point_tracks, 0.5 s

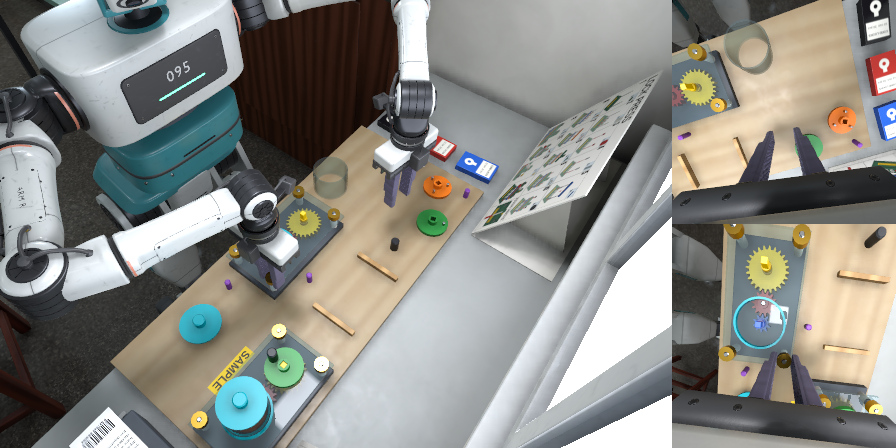R -125 102 943, 0 57 82, 78 52 -36, 26. L 130 -63 1024, -1 56 83, 74 -56 39, 36. Base. Camera 909, 0 -57 -82
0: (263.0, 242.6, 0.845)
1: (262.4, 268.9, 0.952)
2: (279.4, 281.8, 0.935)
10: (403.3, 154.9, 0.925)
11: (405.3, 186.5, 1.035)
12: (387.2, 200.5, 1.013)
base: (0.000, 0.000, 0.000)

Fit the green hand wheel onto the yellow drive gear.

0: (263.0, 242.7, 0.844)
1: (264.6, 270.7, 0.949)
2: (277.0, 280.2, 0.937)
10: (442.8, 171.4, 0.945)
11: (437.9, 198.9, 1.058)
12: (427.7, 217.0, 1.030)
